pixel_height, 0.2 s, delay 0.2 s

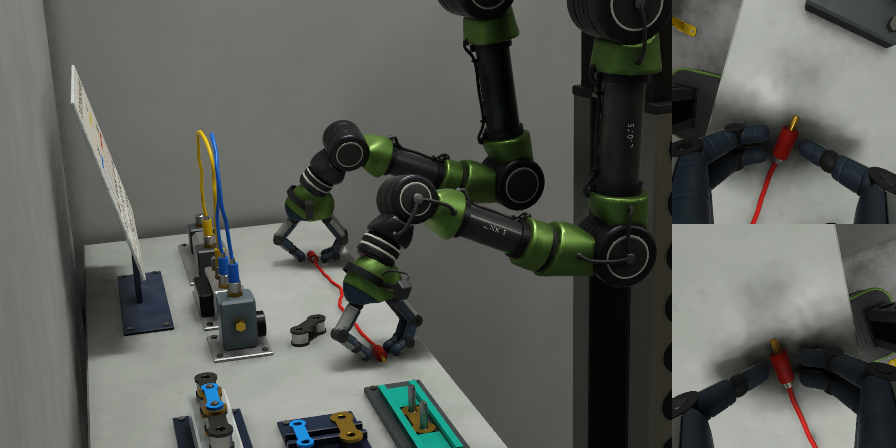R -78 648 2000, 0 99 10, 100 0 1, 28, tips 0 -23 129, 12 22 131, -12 22 130. L 29 647 1525, 5 99 -9, -87 0 -48, 27, tips 0 23 129, 12 -22 131, -12 -22 130. Base. Camera 648, -2 28 96, 100 6 0

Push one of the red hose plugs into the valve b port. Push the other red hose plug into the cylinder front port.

R313261000500500500489t500506501i500493500m500493500 L379357000500500500489t500494500i500507500m500507500 B500500500
